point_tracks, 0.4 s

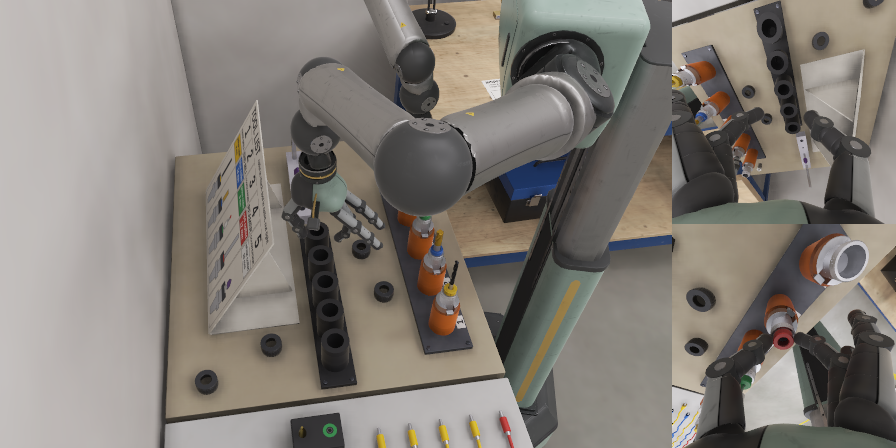R 174 -102 1371, 5 65 76, 62 -62 48, 24, tips 0 -22 145, 23 77 145, 0 19 146, -23 78 145. L -27 15 1083, 1 67 75, -99 -11 11, 46, tips 0 33 145, 23 -103 129, 0 -31 147, -23 -102 129. Base. Camera 1951, 1 -67 -74
0: (415.6, 136.9, 1.280)
1: (407.5, 183.1, 1.361)
2: (418.5, 171.7, 1.382)
3: (0.000, -0.022, 0.145)
4: (0.023, 0.077, 0.145)
5: (0.000, 0.019, 0.146)
6: (-0.023, 0.078, 0.145)
10: (317.5, 182.9, 0.994)
11: (301.2, 229.5, 1.087)
12: (338.2, 233.6, 1.080)
13: (0.000, 0.033, 0.145)
14: (0.023, -0.103, 0.129)
15: (0.000, -0.031, 0.147)
16: (-0.023, -0.102, 0.129)
base: (0.000, 0.000, 0.000)

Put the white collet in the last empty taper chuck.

0: (409.3, 115.3, 1.285)
1: (399.5, 164.7, 1.362)
2: (414.6, 149.6, 1.391)
3: (0.000, -0.030, 0.145)
4: (0.023, 0.097, 0.133)
5: (0.000, 0.028, 0.146)
6: (-0.023, 0.100, 0.132)
10: (317.6, 183.0, 0.994)
11: (301.2, 229.7, 1.087)
12: (338.2, 233.7, 1.080)
13: (0.000, 0.032, 0.145)
15: (0.000, -0.032, 0.146)
16: (-0.023, -0.102, 0.130)
